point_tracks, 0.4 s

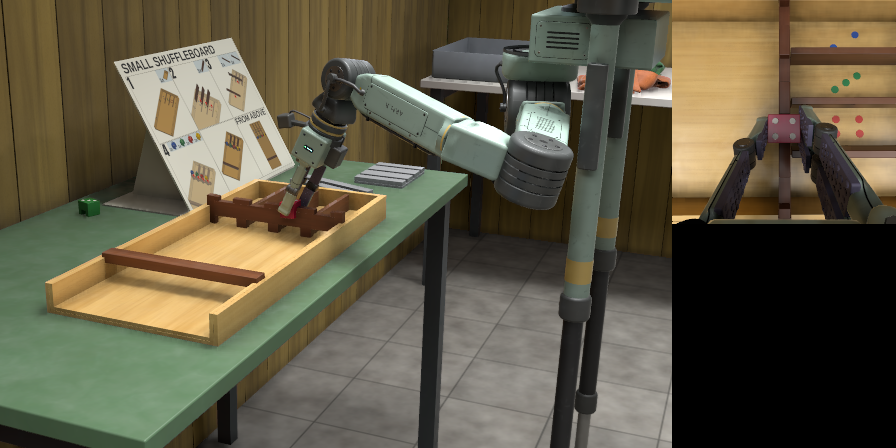R -77 -39 1703, -40 81 43, 40 -27 88, 30. Base. Camera 543, 1 -95 -30
0: (318.0, 143.0, 1.652)
1: (284.9, 204.4, 1.681)
2: (297.5, 197.2, 1.725)
base: (0.000, 0.000, 0.000)

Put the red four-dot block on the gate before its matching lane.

0: (318.0, 143.8, 1.652)
1: (283.7, 205.9, 1.677)
2: (298.7, 197.0, 1.730)
